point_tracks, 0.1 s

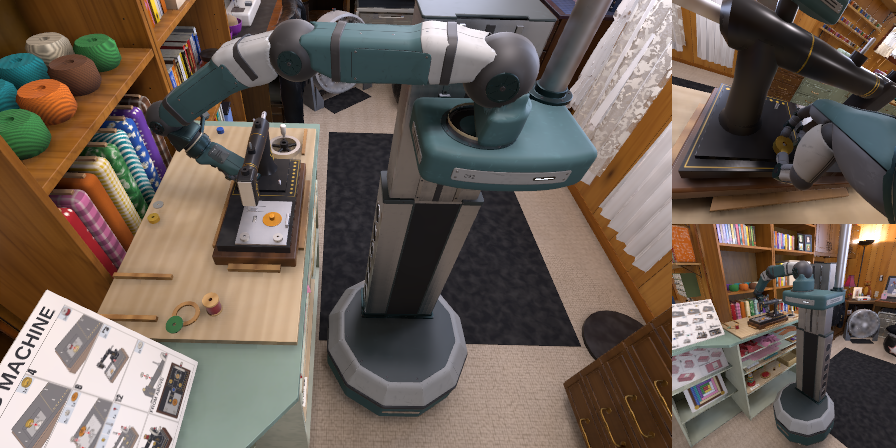R -235 -107 956, 16 48 86, 88 33 -35, 9, tips 12 30 108, 22 65 109, 6 44 70. Base. Camera 1606, 2 -66 -75
0: (224.4, 151.7, 0.853)
1: (239.6, 180.0, 0.961)
2: (248.5, 183.3, 0.951)
3: (0.012, 0.030, 0.108)
4: (0.022, 0.065, 0.109)
5: (0.006, 0.044, 0.070)
base: (0.000, 0.000, 0.000)

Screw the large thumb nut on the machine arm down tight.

0: (225.0, 152.3, 0.854)
1: (241.4, 180.9, 0.961)
2: (247.5, 183.2, 0.954)
3: (0.022, 0.039, 0.103)
4: (0.019, 0.054, 0.104)
5: (0.006, 0.044, 0.069)
